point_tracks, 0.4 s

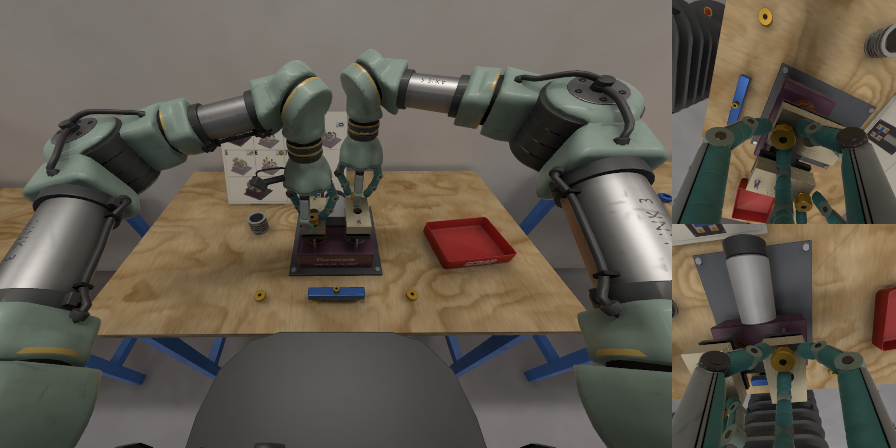R 52 -72 553, 0 70 72, 81 42 -40, 35, tips 0 -26 146, 22 13 147, -21 13 147. L -53 -15 499, 0 70 71, -81 -42 41, 33, tips 0 24 146, 22 -11 146, -21 -13 146. Base. Head 0 45. Camera 530, 0 -70 -71
0: (360.4, 147.7, 0.467)
1: (346.8, 189.5, 0.564)
2: (365.9, 197.8, 0.542)
3: (0.000, -0.026, 0.146)
4: (0.022, 0.013, 0.147)
5: (-0.021, 0.013, 0.147)
10: (306.2, 168.8, 0.414)
11: (302.0, 211.4, 0.510)
12: (320.4, 221.2, 0.488)
13: (0.000, 0.024, 0.146)
14: (0.022, -0.011, 0.146)
15: (-0.021, -0.013, 0.146)
base: (0.000, 0.000, 0.000)
head: (0.001, 0.787)

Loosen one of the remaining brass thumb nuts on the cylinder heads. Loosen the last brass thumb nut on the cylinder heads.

0: (360.2, 147.6, 0.467)
1: (358.0, 186.9, 0.572)
2: (354.0, 200.6, 0.534)
4: (0.022, 0.013, 0.146)
5: (-0.021, 0.012, 0.146)
10: (306.2, 168.5, 0.413)
11: (314.8, 208.1, 0.517)
12: (307.0, 224.5, 0.481)
13: (0.000, 0.025, 0.146)
14: (0.022, -0.012, 0.146)
15: (-0.022, -0.013, 0.146)
head: (0.003, 0.785)
